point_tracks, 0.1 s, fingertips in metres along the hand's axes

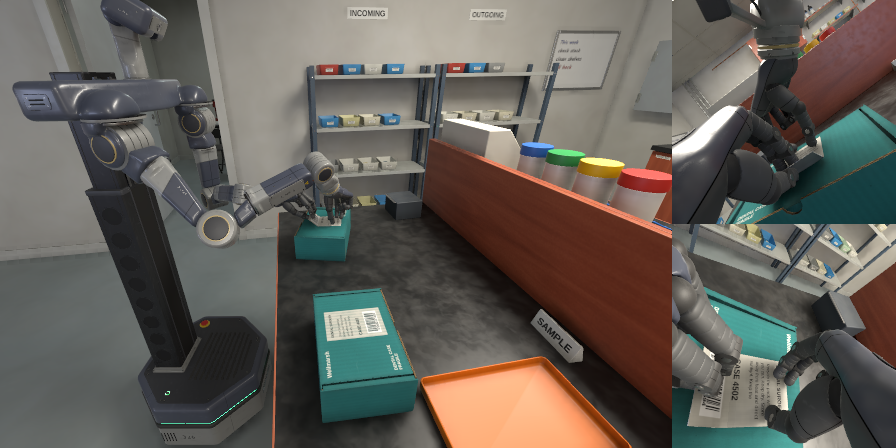R -1 -21 1005, 4 88 47, 45 -44 78, 30, tips 15 25 124, 24 69 125, 7 70 125, -10 40 67, -22 39 60. L -84 -29 1010, 72 65 26, -70 62 36, 0, tips 16 -40 124, 23 -52 125, 7 -52 124, -10 -42 56, -22 -42 51. Base. Camera 1337, -2 -90 -44
0: (333.3, 182.6, 0.948)
1: (331.4, 219.8, 0.985)
2: (338.1, 213.6, 1.024)
3 thumb: (0.015, 0.025, 0.124)
4 index: (0.024, 0.069, 0.125)
5 middle: (0.007, 0.070, 0.125)
6 ring: (-0.010, 0.040, 0.067)
7 little: (-0.022, 0.039, 0.060)
10: (282.6, 190.3, 0.979)
11: (307.9, 216.4, 1.014)
12: (311.9, 212.6, 1.007)
13 thumb: (0.016, -0.040, 0.124)
14 index: (0.023, -0.052, 0.125)
15 middle: (0.007, -0.052, 0.124)
16 ring: (-0.010, -0.042, 0.056)
17 little: (-0.022, -0.042, 0.051)
base: (0.000, 0.000, 0.000)

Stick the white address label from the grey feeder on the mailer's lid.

0: (333.2, 183.8, 0.950)
1: (331.4, 220.7, 0.988)
2: (337.7, 214.7, 1.025)
3 thumb: (0.017, 0.028, 0.124)
5 middle: (0.006, 0.070, 0.125)
6 ring: (-0.010, 0.041, 0.066)
7 little: (-0.021, 0.039, 0.060)
10: (283.1, 189.0, 0.977)
11: (308.2, 215.4, 1.012)
12: (312.7, 211.1, 1.004)
13 thumb: (0.016, -0.037, 0.124)
14 index: (0.023, -0.055, 0.125)
15 middle: (0.007, -0.055, 0.124)
16 ring: (-0.011, -0.043, 0.056)
17 little: (-0.021, -0.041, 0.051)
